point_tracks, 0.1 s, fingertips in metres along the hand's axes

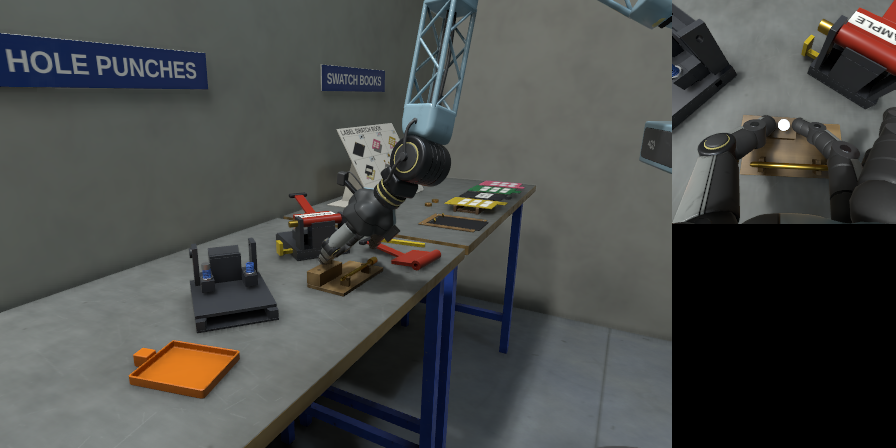R -5 60 977, -56 62 55, 54 -23 81, 21, tips 0 -23 176, 30 125 157, 0 21 178, -30 125 157. Base. Camera 378, -1 -96 -26
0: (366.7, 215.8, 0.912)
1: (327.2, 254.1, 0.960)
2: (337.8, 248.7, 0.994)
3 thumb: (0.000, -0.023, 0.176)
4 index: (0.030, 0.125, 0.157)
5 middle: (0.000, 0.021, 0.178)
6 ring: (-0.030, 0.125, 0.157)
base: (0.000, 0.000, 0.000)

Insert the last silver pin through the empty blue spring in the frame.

0: (366.4, 216.9, 0.913)
1: (328.0, 254.5, 0.965)
2: (336.5, 250.2, 0.992)
3 thumb: (0.000, -0.019, 0.176)
5 middle: (0.000, 0.016, 0.178)
